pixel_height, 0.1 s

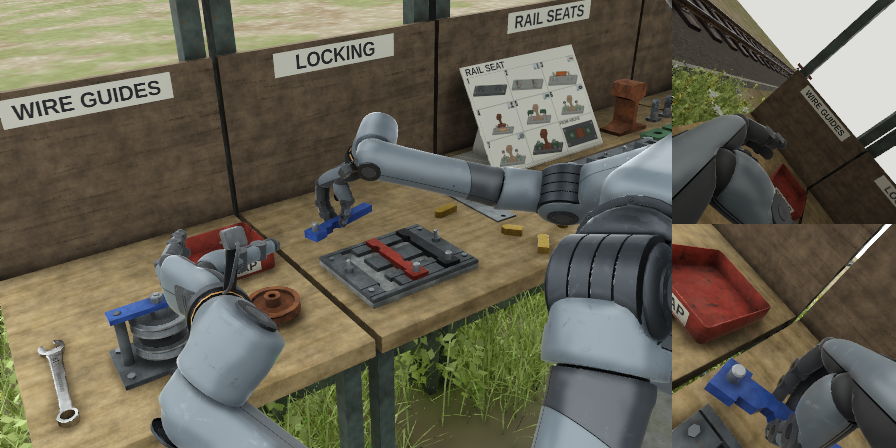R -32 581 1200, 0 100 1, -73 -1 68, 18, tips 17 29 123, 25 64 125, 6 63 125, -13 41 58. L -154 356 670, 29 11 95, 96 -10 -28, 96, tips 17 13 122, 29 -106 123, 6 -107 125, -18 -107 121. Base. Camera 663, -2 44 90, 100 6 0

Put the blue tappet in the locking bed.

R346223084502452499485t503522493i499487496m500488495r500501499 L223246308500500500500 B500500500
